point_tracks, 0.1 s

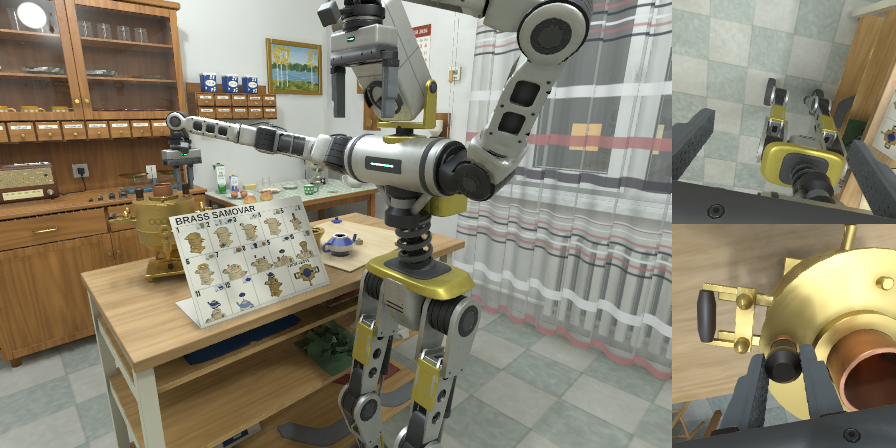R -500 -125 1318, 1 96 27, -75 18 -64, 27. L 43 -189 661, 1 96 27, -62 -21 76, 110. Base. Camera 524, -1 -96 -27
0: (180.2, 148.6, 1.286)
1: (191.1, 184.4, 1.333)
2: (177.2, 186.1, 1.303)
10: (361.7, 30.6, 0.629)
11: (336.8, 109.8, 0.711)
12: (389.2, 108.9, 0.612)
base: (0.000, 0.000, 0.000)

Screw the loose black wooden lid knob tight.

0: (180.2, 148.9, 1.286)
1: (189.9, 185.3, 1.322)
2: (178.5, 185.8, 1.314)
10: (361.6, 30.6, 0.629)
11: (336.7, 109.9, 0.711)
12: (389.0, 109.0, 0.612)
